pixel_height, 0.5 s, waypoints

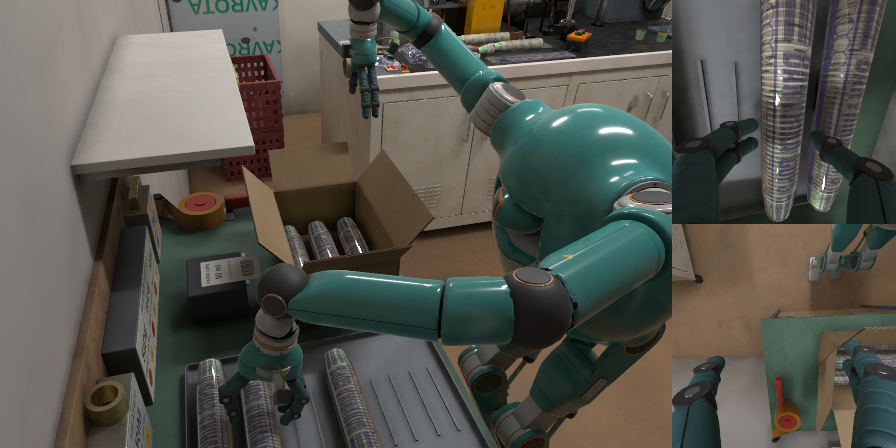R 57 444 1186, 0 100 2, 25 2 -97, 126, tips 0 -75 146, 12 74 147, -12 74 147. L -117 676 498, -21 98 -6, -95 -21 -24, 57, tips 0 37 146, 12 -36 146, -12 -36 146. Base. Camera 727, 0 56 83, 100 0 0

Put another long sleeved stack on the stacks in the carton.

R360098283t500500500i500500500m500500500 L258419034500500500501t500500500i500500500m500500500 B500500500
